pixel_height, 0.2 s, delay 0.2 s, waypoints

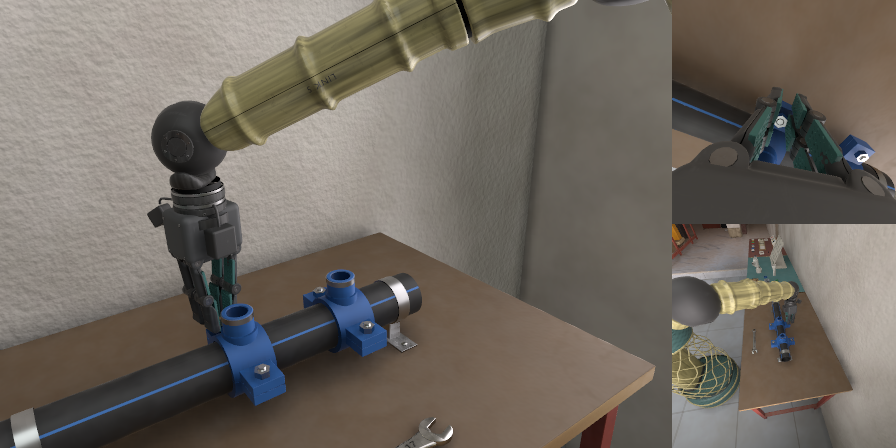R -177 356 598, -1 100 0, 71 1 70, 16. Camera 453, -2 37 93, 100 4 0

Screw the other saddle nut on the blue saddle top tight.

R225306097499601499493
